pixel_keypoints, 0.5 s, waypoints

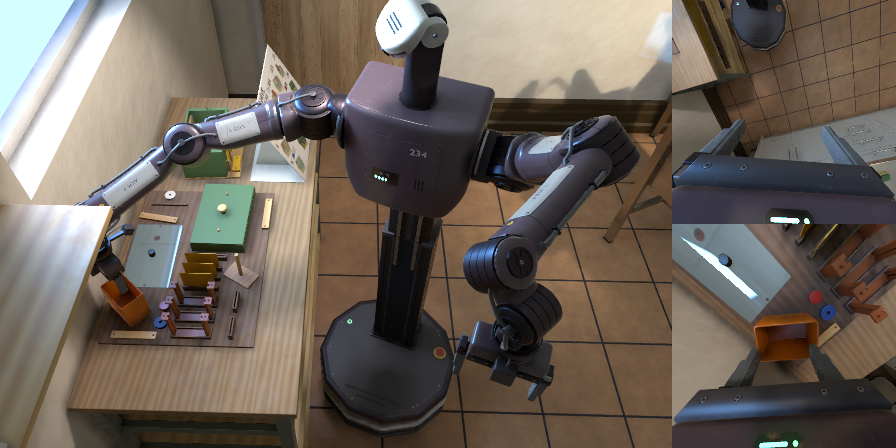R -591 149 1502, 0 63 77, 73 53 -43, 71. L 256 250 906, 1 63 77, 93 29 -24, 110. Base. Camera 2266, -1 -63 -77

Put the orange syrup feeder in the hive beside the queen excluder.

R269550509 L674678500697751500617709500 B500500500
